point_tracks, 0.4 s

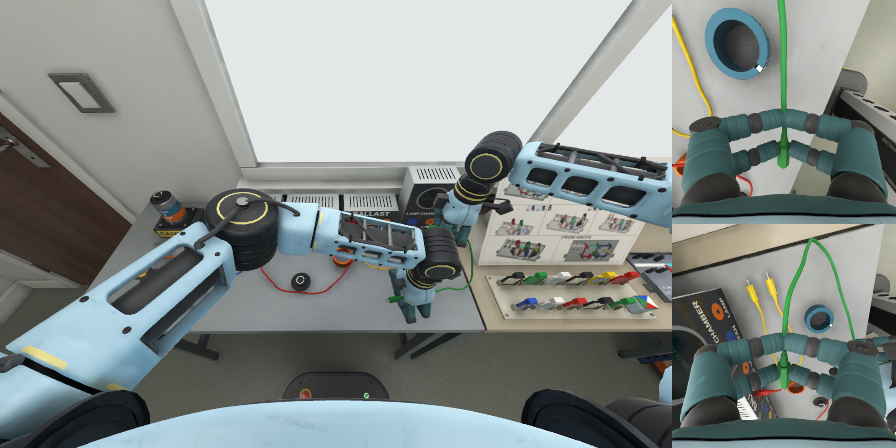R 259 24 547, 0 61 79, -19 78 -60, 0, tips 19 -4 106, 19 5 106, -19 11 107, -19 -11 107. L 168 185 548, 0 61 79, 19 78 -60, 0, tips 19 4 106, 19 -5 106, -19 -11 106, -19 11 107. Base. Head 0 52. Camera 591, 0 -61 -79
0: (464.0, 198.5, 0.451)
1: (441.0, 229.5, 0.552)
2: (441.8, 236.1, 0.541)
3: (0.019, -0.004, 0.106)
4: (0.019, 0.005, 0.106)
5: (-0.019, 0.011, 0.107)
6: (-0.019, -0.011, 0.107)
10: (417.8, 277.9, 0.453)
11: (405.2, 302.4, 0.542)
12: (402.1, 294.4, 0.554)
13: (0.019, 0.004, 0.106)
14: (0.019, -0.005, 0.106)
15: (-0.019, -0.011, 0.106)
16: (-0.019, 0.011, 0.107)
base: (0.000, 0.000, 0.000)
head: (-0.002, 0.906)

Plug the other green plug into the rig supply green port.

0: (480.9, 163.3, 0.375)
1: (451.8, 207.2, 0.476)
2: (451.9, 214.1, 0.464)
3: (0.019, 0.008, 0.096)
4: (0.019, -0.012, 0.088)
5: (-0.019, -0.009, 0.089)
6: (-0.019, 0.009, 0.088)
10: (414.0, 240.8, 0.351)
11: (399.0, 278.6, 0.440)
12: (395.4, 269.4, 0.452)
13: (0.019, -0.007, 0.096)
14: (0.019, 0.012, 0.089)
15: (-0.019, 0.008, 0.088)
16: (-0.019, -0.009, 0.088)
head: (-0.004, 0.906)
